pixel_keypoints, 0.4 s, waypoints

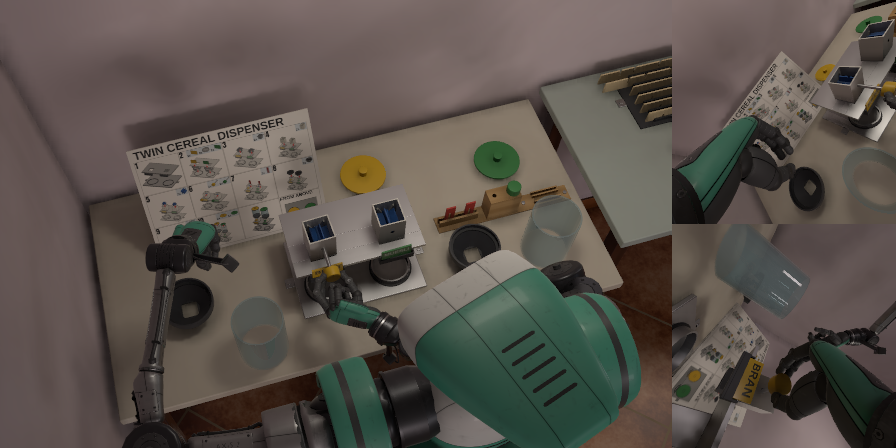R -5 117 1694, -28 -82 49, -95 18 -24, 25, tips 15 27 124, 24 66 125, 7 69 125, -10 43 56, -22 41 51. L -254 70 1584, 1 51 86, -16 85 -50, 11, tips 15 -34 124, 24 -60 126, 6 -60 125, -10 -40 66, -21 -39 59. Base. Camera 2464, -2 -50 -86

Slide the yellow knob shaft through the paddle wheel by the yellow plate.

R513649502503573501490577503t501519495i499492498m500489496r500499501l500500500 L363506500371563499375539501t500500500i500500500m500500500r500500500l500500500 B500500500
